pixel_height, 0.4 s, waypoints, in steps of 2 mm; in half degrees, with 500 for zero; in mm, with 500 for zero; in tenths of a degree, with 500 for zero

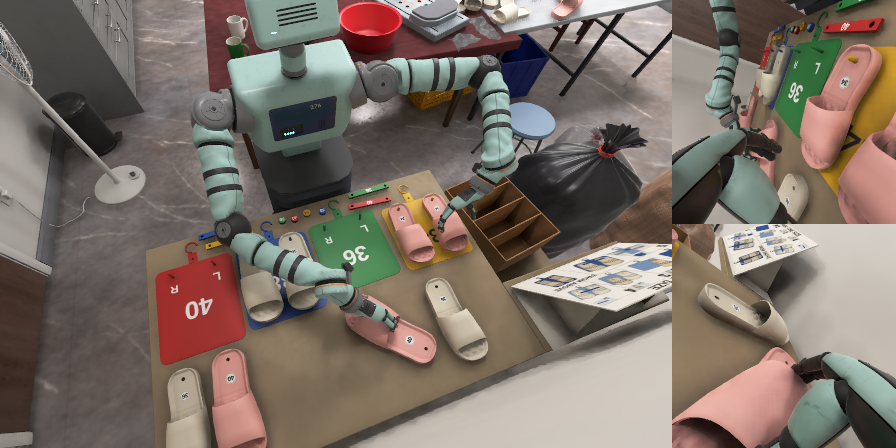R 112 863 203, 19 98 -9, 88 -21 -43, 81, tips 14 -11 103, 18 90 103, 4 79 105. L 354 789 463, 13 91 -40, 94 1 33, 81, tips 13 15 101, 18 -93 102, 4 -94 103. Base. Camera 1715, 0 86 50, 100 0 0

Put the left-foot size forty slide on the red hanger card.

R360324426500468500488t499533503i500478504m500492500 L456222463499500500500t500500500i500499500m500499499 B500500500
